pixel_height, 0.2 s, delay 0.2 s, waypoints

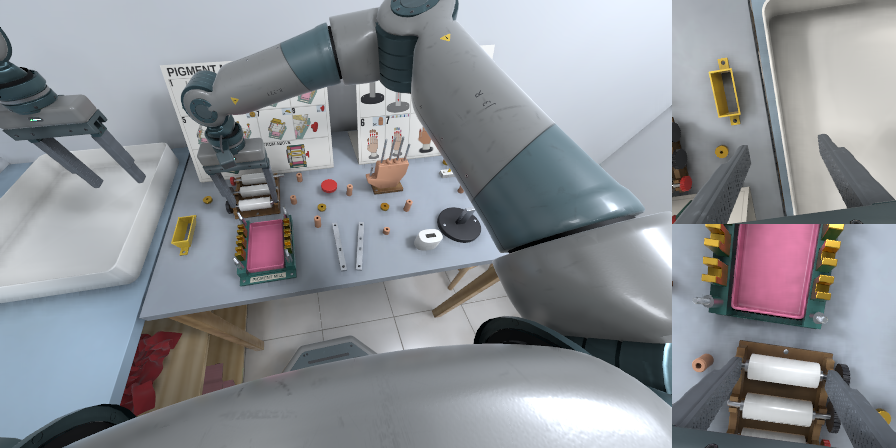R -219 454 399, 0 100 0, -99 0 -17, 99. L -488 352 371, 0 100 1, -99 0 -17, 80. Camera 500, 0 82 57, 100 0 0

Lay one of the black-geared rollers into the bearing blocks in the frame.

R252197049500500500473 L116178147499499500500
